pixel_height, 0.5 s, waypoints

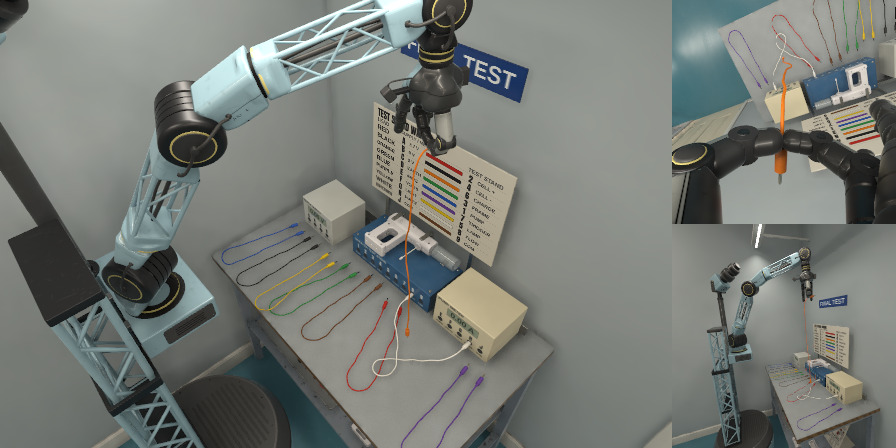R 168 534 772, 5 100 1, -27 0 96, 0, tips 0 -13 158, 30 95 176, 0 8 160, -30 95 176. Camera 1326, -3 69 72, 100 4 0

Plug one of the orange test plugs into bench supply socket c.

R392143762499504506500t500508495i500500500m500487492r500501500
